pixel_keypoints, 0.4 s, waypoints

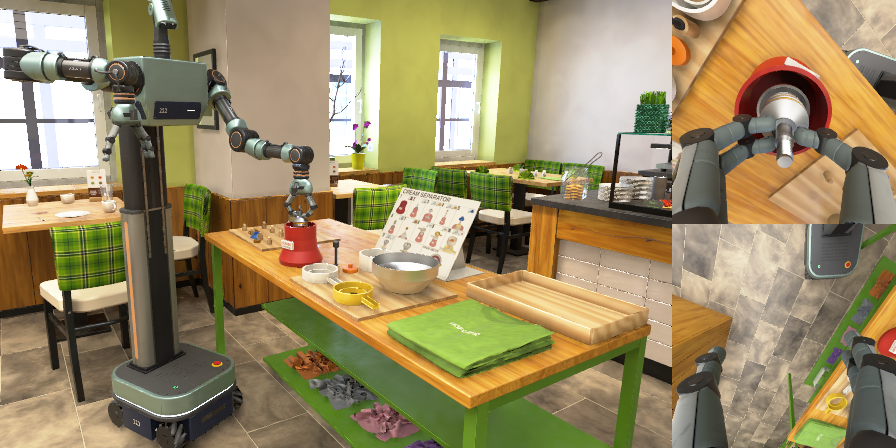R -618 -207 1532, -1 98 21, 53 -18 83, 126, tips 0 -75 146, 12 74 147, -12 74 147. L -134 -25 1950, -3 98 18, -94 -9 32, 16, tips 0 18 130, 12 -16 131, -12 -14 131. Base. Camera 562, 0 -98 -21

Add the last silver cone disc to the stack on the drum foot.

R290334500272398500314393500 L464441500459487501469489499t500502500i500499500m500499500 B500499500
